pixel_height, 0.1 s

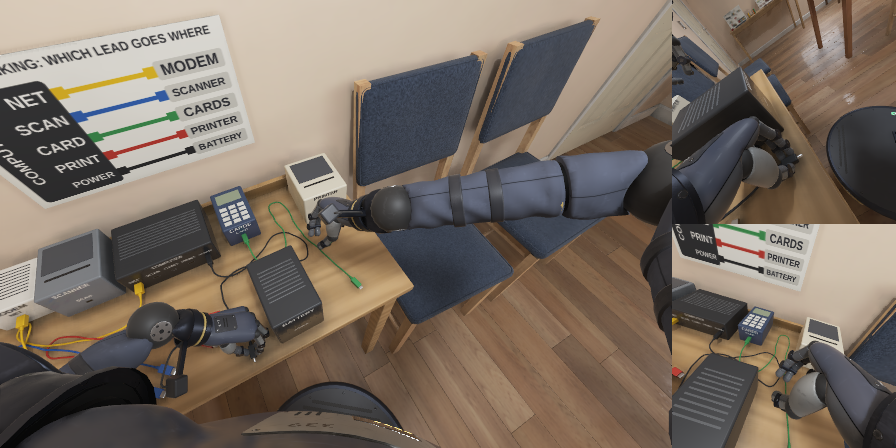R -38 523 338, -38 91 -17, -41 0 91, 20, tips 15 29 124, 24 64 125, 7 65 126, -10 40 66, -21 39 60. L -185 668 142, 6 99 -13, -91 0 -41, 9, tips 15 -35 125, 24 -59 126, 7 -59 125, -10 -40 66, -21 -39 59. Base. Head 9 54. Camera 685, 0 81 58, 100 0 0

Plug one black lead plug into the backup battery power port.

R317237162500500500501t500500500i499500501m501500500r500500500l500500500 L249348022500501500491t505465482i497517492m499516491r500500497l501500497 B500500500 E500500
